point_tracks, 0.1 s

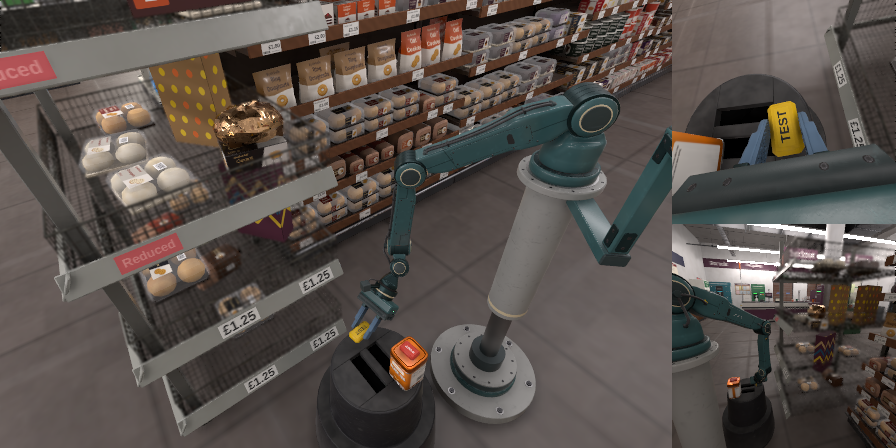R 75 312 1038, -49 86 11, -65 -45 61, 39. Camera 1363, -6 -77 -64
0: (381.0, 294.6, 1.024)
1: (367.5, 335.1, 1.020)
2: (353.6, 322.5, 1.056)

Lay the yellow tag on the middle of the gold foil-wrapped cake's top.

0: (383.0, 281.4, 0.989)
1: (363.1, 318.3, 0.999)
2: (358.6, 313.9, 1.012)
